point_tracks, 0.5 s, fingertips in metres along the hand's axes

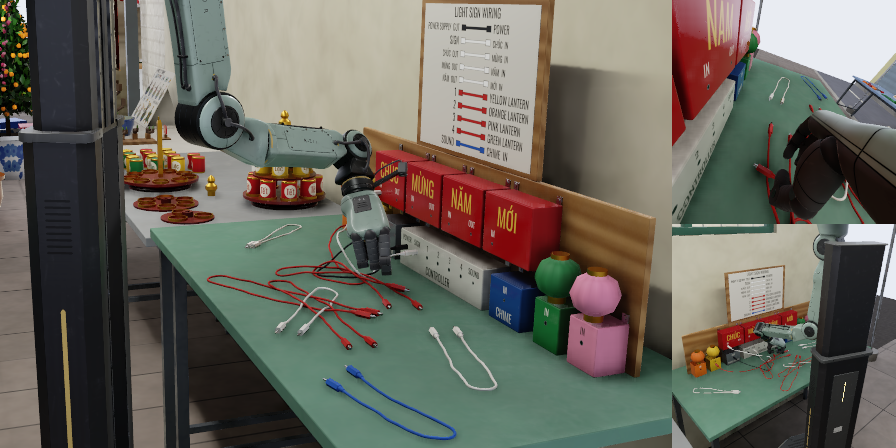R 97 96 1783, 22 95 23, 0 23 -97, 9, tips 22 36 129, 24 77 131, 8 52 89, -14 48 80. Base. Camera 546, 2 -97 -23
0: (372.0, 213.4, 1.756)
1: (384.5, 270.0, 1.798)
2: (385.2, 274.3, 1.769)
3 thumb: (0.022, 0.036, 0.129)
4 index: (0.024, 0.077, 0.131)
5 middle: (0.008, 0.052, 0.089)
6 ring: (-0.014, 0.048, 0.080)
base: (0.000, 0.000, 0.000)

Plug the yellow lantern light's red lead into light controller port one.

0: (373.9, 217.1, 1.761)
1: (388.5, 273.3, 1.801)
2: (388.8, 277.5, 1.772)
5 middle: (0.008, 0.053, 0.089)
6 ring: (-0.014, 0.048, 0.079)
